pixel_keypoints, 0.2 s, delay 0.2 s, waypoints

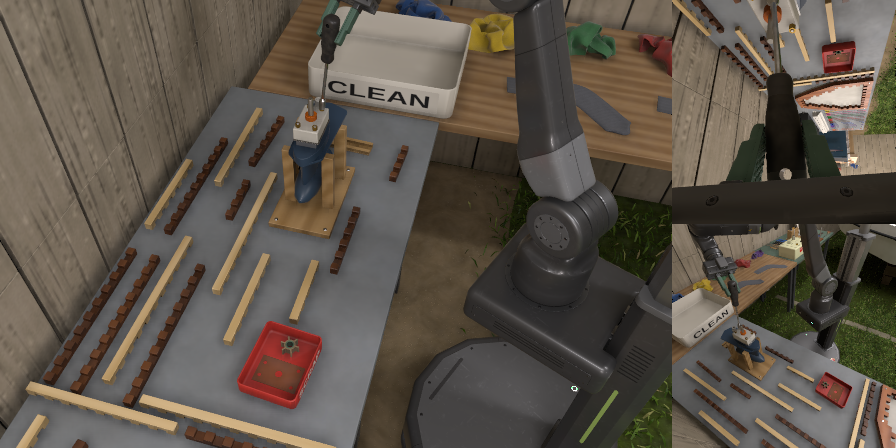R -10 -374 1249, -45 89 8, 85 46 -27, 32. Base. Camera 1115, 0 -67 -74

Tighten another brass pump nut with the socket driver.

R507135508480211503488215509 B500501500
